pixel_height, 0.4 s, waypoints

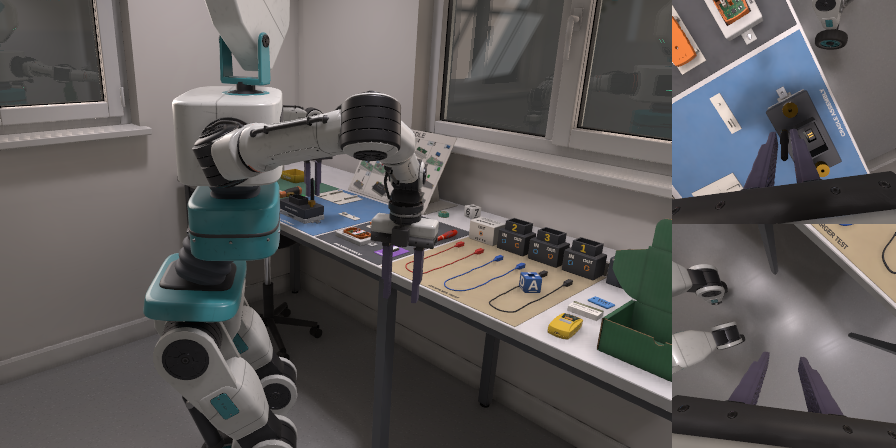R 145 517 1060, 0 100 0, 94 0 -35, 48. L -73 525 1864, 0 100 0, -94 0 -34, 21. Base. Camera 614, 1 32 95, 100 -2 0

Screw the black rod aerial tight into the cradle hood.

R400293096500500500500 L312191088500405500500 B500500500
